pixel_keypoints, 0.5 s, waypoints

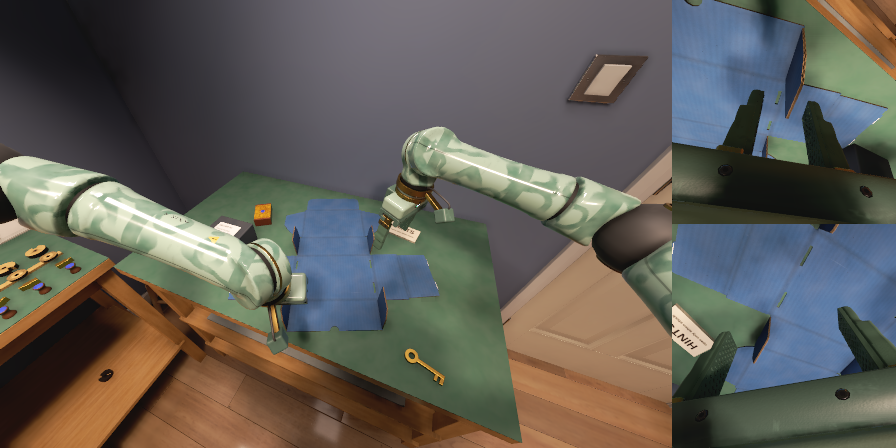R 134 23 533, -13 70 70, -74 41 -54, 92. L -109 161 481, -2 47 89, -100 2 -3, 36. Base. Camera 541, 0 -74 -68

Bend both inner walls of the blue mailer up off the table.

R566464511558495526543543518 L436591501435611500462609500 B500500500
